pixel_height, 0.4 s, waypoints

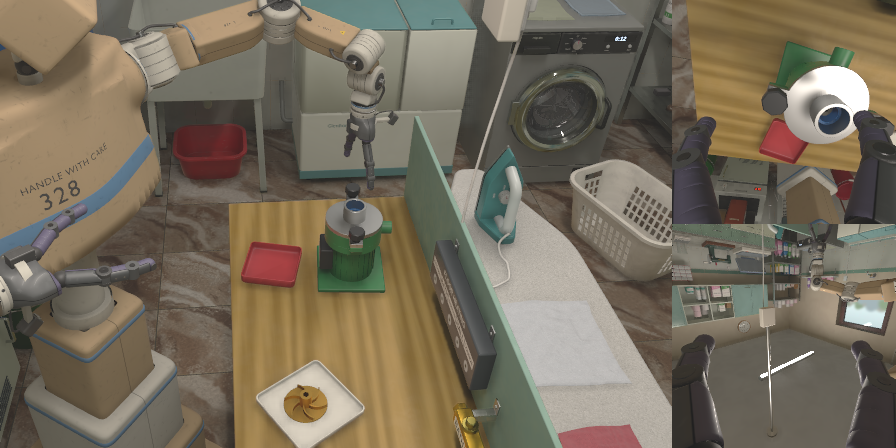R -267 607 700, 66 7 75, -75 -4 66, 126, tips 0 -74 146, 0 74 147. L 101 960 1399, 0 100 -3, 35 -3 -94, 126, tips 0 75 146, 0 -74 147. Base. Camera 1226, 3 63 78, 100 -5 0

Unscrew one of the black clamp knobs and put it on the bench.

R108238619500500500500 L357164265503495500500 B500499499
